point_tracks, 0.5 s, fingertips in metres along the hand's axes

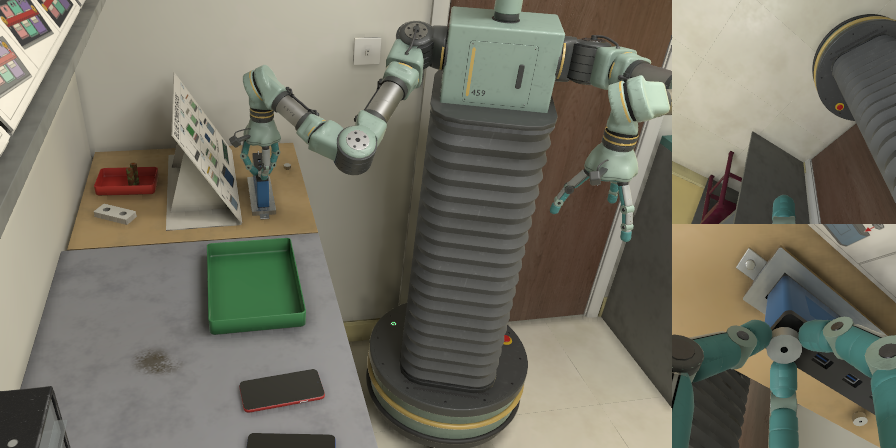R -191 -137 1689, -5 83 55, -31 -53 78, 20, tips 0 -17 147, 16 10 147, -16 9 147. L 522 -22 1298, -3 84 55, -98 -12 13, 142, tips 0 82 147, 71 -41 147, -71 -41 147. Base. Camera 929, 3 -84 -54
0: (261.0, 128.1, 1.623)
1: (263.2, 174.0, 1.673)
2: (259.7, 166.8, 1.704)
3 thumb: (0.000, -0.017, 0.147)
4 index: (0.016, 0.010, 0.147)
5 middle: (-0.016, 0.009, 0.147)
10: (612.6, 158.2, 1.233)
11: (554.9, 206.9, 1.309)
12: (639.0, 216.7, 1.288)
13 thumb: (0.000, 0.082, 0.147)
14 index: (0.071, -0.041, 0.147)
15 middle: (-0.071, -0.041, 0.147)
base: (0.000, 0.000, 0.000)

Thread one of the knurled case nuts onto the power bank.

0: (260.8, 128.0, 1.623)
1: (270.7, 171.1, 1.688)
2: (251.7, 169.4, 1.690)
3 thumb: (0.000, -0.022, 0.146)
4 index: (0.019, 0.011, 0.146)
5 middle: (-0.020, 0.012, 0.147)
10: (612.7, 158.2, 1.233)
11: (554.9, 206.9, 1.309)
12: (639.0, 216.7, 1.288)
